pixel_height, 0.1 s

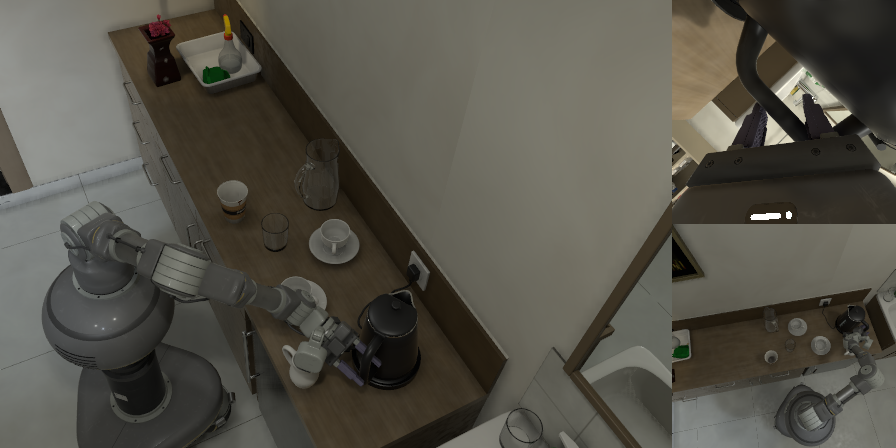R 153 1395 747, 76 36 -54, 64 -57 52, 51. Camera 1530, 4 76 65, 100 -6 0

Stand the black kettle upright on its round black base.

R367368138504500497494
